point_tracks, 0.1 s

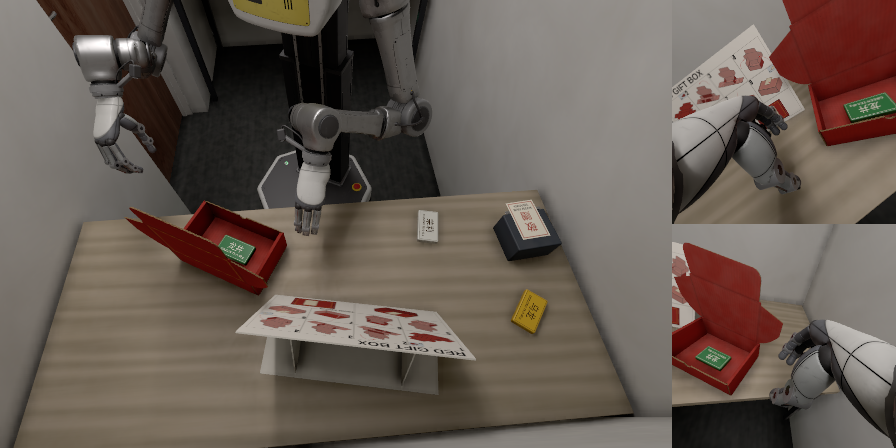R -474 -163 860, 33 55 77, -35 83 -44, 49, tips 13 18 134, 25 84 136, 6 83 135, -11 84 131. L -77 -27 881, -8 48 88, 9 -87 48, 76, tips 11 -5 134, 25 -97 135, 7 -97 135, -11 -98 131. Base. Camera 899, -1 -48 -88
0: (101.4, 118.7, 0.768)
1: (150.7, 146.4, 0.875)
2: (134.1, 167.2, 0.844)
3: (0.013, 0.018, 0.134)
4: (0.025, 0.084, 0.136)
5: (0.006, 0.083, 0.135)
6: (-0.011, 0.084, 0.131)
10: (304.6, 184.9, 0.776)
11: (307.1, 196.2, 0.904)
12: (302.0, 228.9, 0.858)
13: (0.011, -0.005, 0.134)
14: (0.025, -0.097, 0.135)
15: (0.007, -0.097, 0.135)
16: (-0.011, -0.098, 0.131)
base: (0.000, 0.000, 0.000)

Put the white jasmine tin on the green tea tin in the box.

0: (101.5, 118.5, 0.768)
1: (150.8, 146.3, 0.875)
2: (134.2, 167.1, 0.844)
4: (0.024, 0.084, 0.136)
10: (334.3, 177.1, 0.788)
11: (330.2, 189.6, 0.915)
12: (332.5, 221.7, 0.869)
13: (0.011, -0.004, 0.134)
